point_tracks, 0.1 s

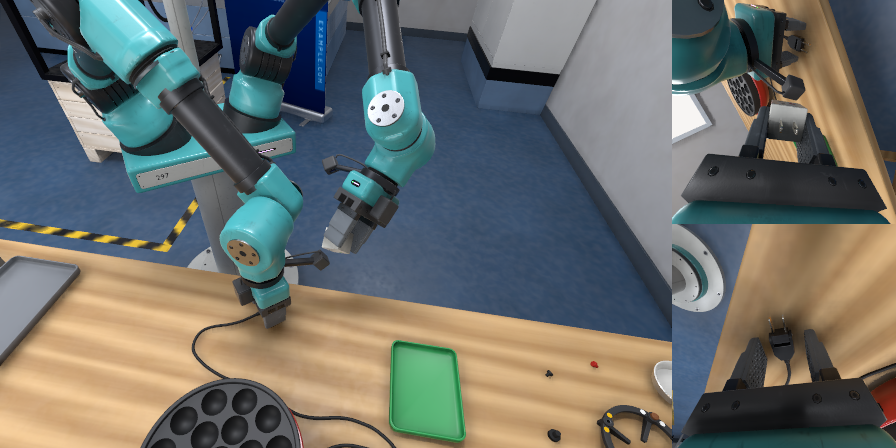R -124 151 628, -5 72 69, 53 61 -59, 48. L 13 25 565, -53 85 9, 58 28 76, 35. Camera 565, 5 -72 -69
0: (260.6, 263.8, 0.545)
1: (259.7, 292.0, 0.648)
2: (275.0, 320.1, 0.607)
10: (381.9, 175.7, 0.554)
11: (351.7, 242.1, 0.586)
12: (332.9, 233.9, 0.544)

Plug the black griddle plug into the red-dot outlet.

0: (260.6, 263.7, 0.545)
1: (263.3, 298.7, 0.638)
2: (271.0, 312.7, 0.617)
10: (382.0, 175.6, 0.554)
11: (350.4, 241.5, 0.583)
12: (334.5, 234.5, 0.548)
